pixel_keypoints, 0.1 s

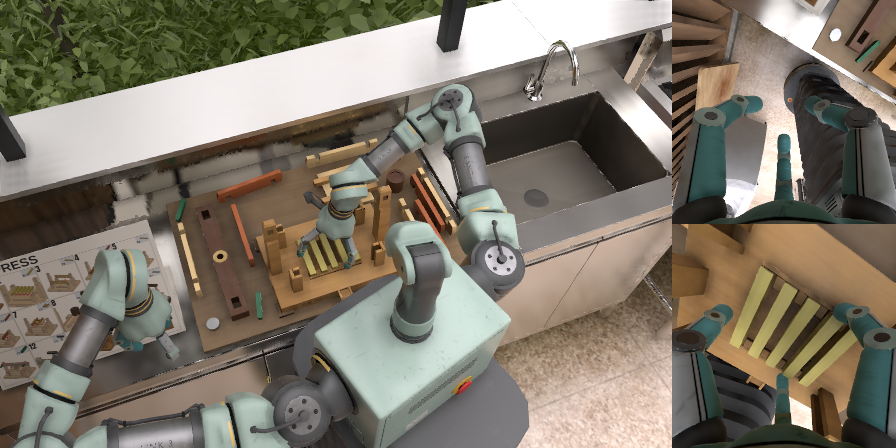R -21 57 1519, -21 59 78, 92 -17 37, 121, tips 0 -70 148, 61 32 146, -59 31 146. L -329 213 1123, 0 57 82, 23 -80 56, 56, tips 0 35 147, 31 -18 147, -31 -18 147. Base. Camera 1352, 0 -57 -82

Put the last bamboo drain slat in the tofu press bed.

R500492501467541502514528499t500500500i492499501m506499501 L305627500329646499315697501t500500500i500501500m500500500 B500500500
